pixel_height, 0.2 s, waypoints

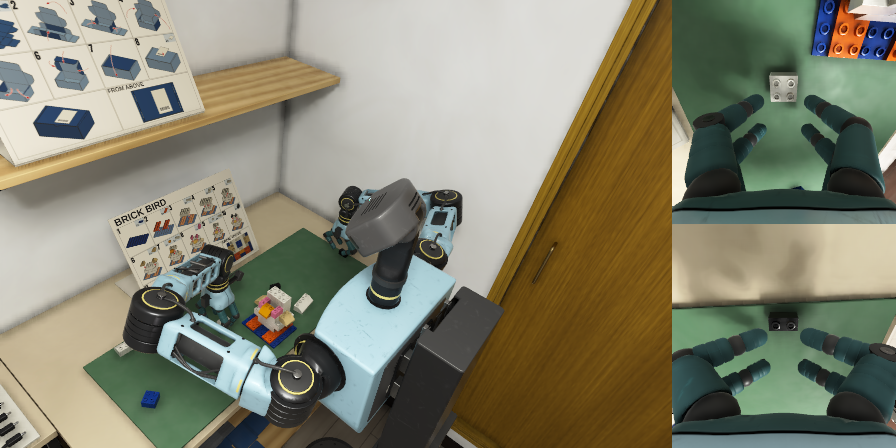R 156 989 1180, 0 100 0, 77 0 -64, 28, tips 19 -22 109, 19 22 109, -19 22 109, -19 -22 109. L -192 973 813, 0 100 0, 82 0 -57, 41, tips 18 29 131, 19 -29 131, -19 -28 131, -19 29 131. Base. Camera 1027, 8 59 80, 99 -14 0

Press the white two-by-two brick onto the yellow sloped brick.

R340250037500500500501t500500500i500500500m500499499r500500500 L217323036500499500499t500500500i500500499m500500500r500499500 B500500500
